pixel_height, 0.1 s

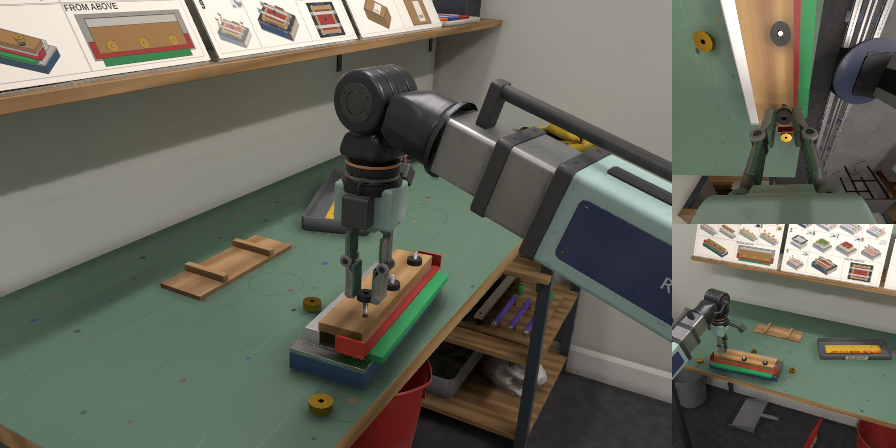R 48 361 728, 0 100 0, 90 0 -44, 21. Base. Camera 469, 1 36 93, 100 -3 0

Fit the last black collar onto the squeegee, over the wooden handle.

R365288103500500500494 B500500500
